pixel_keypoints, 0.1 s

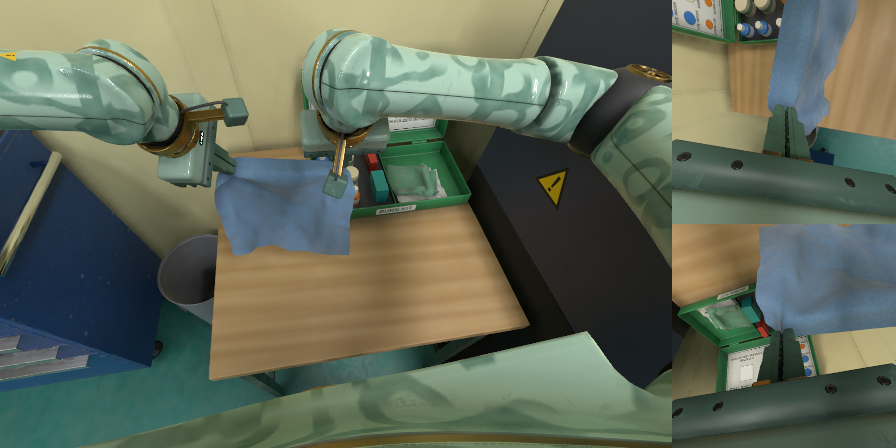R 8 -105 499, -3 17 99, -100 7 -4, 2. L -175 -94 492, 17 14 98, -5 99 -13, 2. Base. Head -11 56. Camera 688, 0 -56 -83

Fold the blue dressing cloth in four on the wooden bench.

R508349508511402506495403506 L342364510389423507393400508 B500500500 E500500
